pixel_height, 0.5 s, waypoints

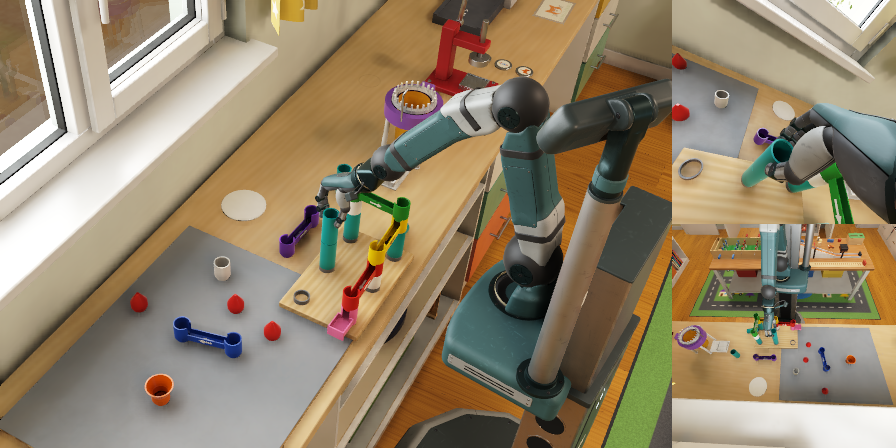R 55 1384 1446, -13 98 -14, -65 2 76, 30, tips 15 22 125, 21 66 126, 3 67 126. Base. Camera 1573, 3 70 72, 100 -5 0

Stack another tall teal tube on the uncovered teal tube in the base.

R329216187500500500486t501502500i500499499m500500499 B500500500
